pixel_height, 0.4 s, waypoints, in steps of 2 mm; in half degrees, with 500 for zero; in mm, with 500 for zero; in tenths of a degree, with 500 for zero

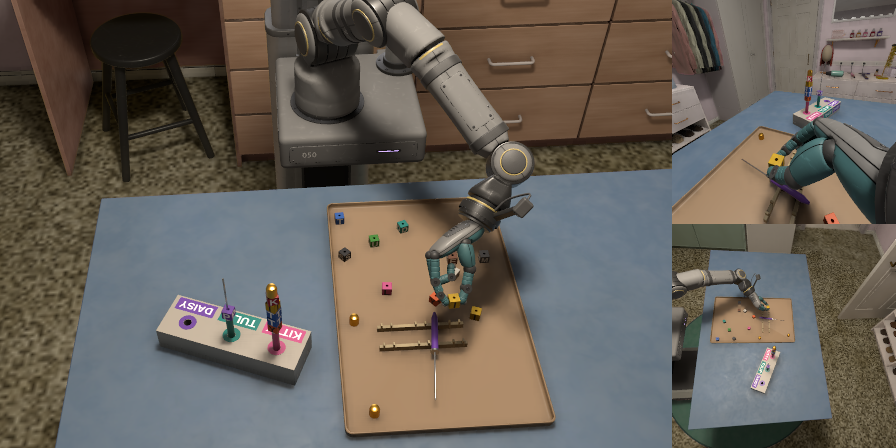R 174 904 736, 9 70 -71, -99 0 -12, 5, tips 13 27 105, 13 51 105, 6 37 55. Base. Camera 1852, 0 71 70, 100 0 0

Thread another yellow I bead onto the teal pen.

R375280495501516500495t500506498i501494498m500500500 B500500500
